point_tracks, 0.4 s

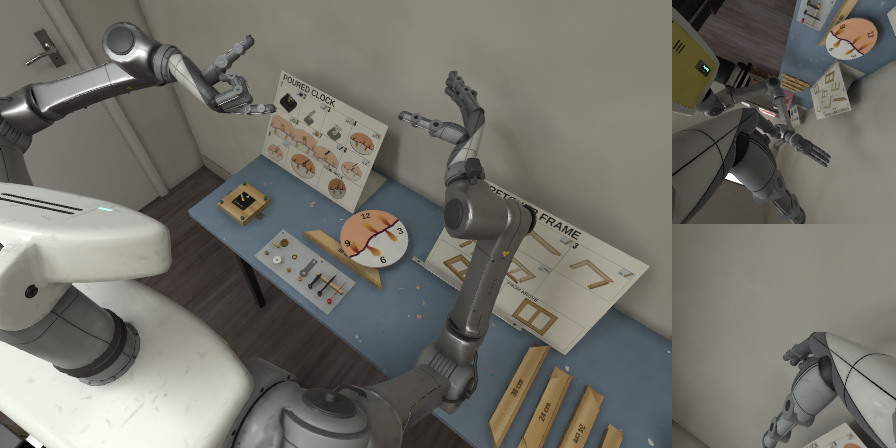R 171 -228 691, -65 -71 28, 76 -59 28, 104, tips 9 -10 133, 25 112 135, 7 113 135, -11 113 131. L -142 -270 704, 96 -29 -7, -29 -95 -6, 74, tips 9 10 133, 17 -112 134, 6 -47 80, -10 -43 71. Base. Camera 1004, -1 -57 -82
0: (480.2, 139.4, 0.657)
1: (405.4, 113.8, 0.674)
2: (453.1, 79.7, 0.708)
3: (0.009, -0.010, 0.133)
4: (0.025, 0.112, 0.135)
5: (0.007, 0.113, 0.135)
6: (-0.011, 0.113, 0.131)
10: (196.8, 95.9, 0.713)
11: (249.9, 50.5, 0.702)
12: (265.3, 100.4, 0.707)
13: (0.009, 0.010, 0.133)
14: (0.017, -0.112, 0.134)
15: (0.006, -0.047, 0.080)
16: (-0.010, -0.043, 0.071)
base: (0.000, 0.000, 0.000)

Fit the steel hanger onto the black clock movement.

0: (480.0, 139.4, 0.657)
1: (405.3, 113.8, 0.674)
2: (453.0, 79.7, 0.708)
10: (225.9, 91.3, 0.794)
11: (268.4, 73.3, 0.874)
12: (287.1, 79.2, 0.805)
14: (0.016, -0.113, 0.135)
